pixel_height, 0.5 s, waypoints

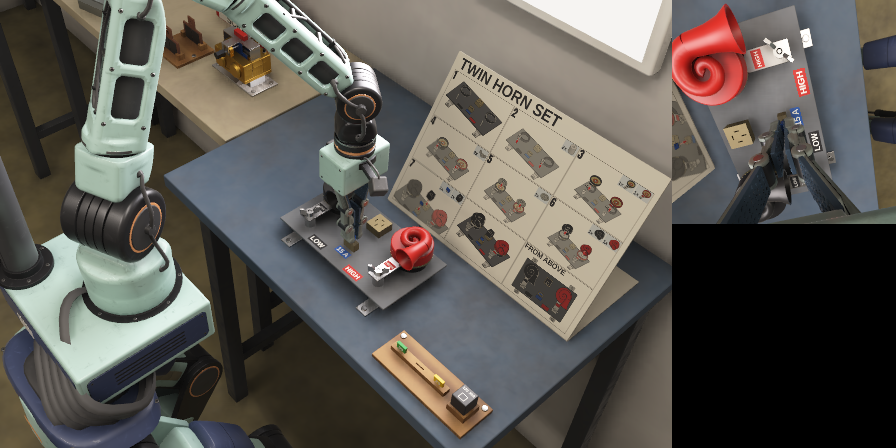R 32 981 937, -1 100 0, -76 -1 -65, 3. Base. Camera 1056, 0 72 69, 100 -1 0

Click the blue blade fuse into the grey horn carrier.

R351234059500500500497 B500500500
